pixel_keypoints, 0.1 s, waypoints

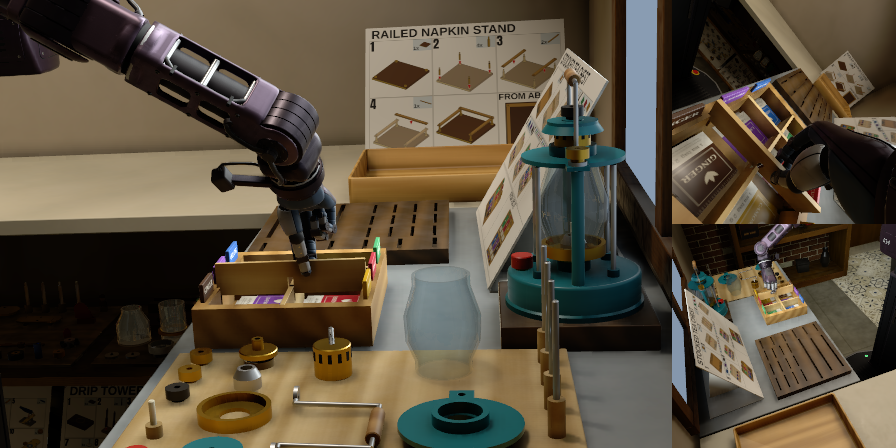R -38 48 1340, 15 97 21, 5 -22 97, 2, tips 12 31 105, 19 46 105, 5 45 105, -8 36 47, -18 35 43. Base. Camera 1263, -6 -97 -24

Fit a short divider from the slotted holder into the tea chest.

R453423500469572502470567499t500511496i500496499m500494497r500500500l501499501 B500500499
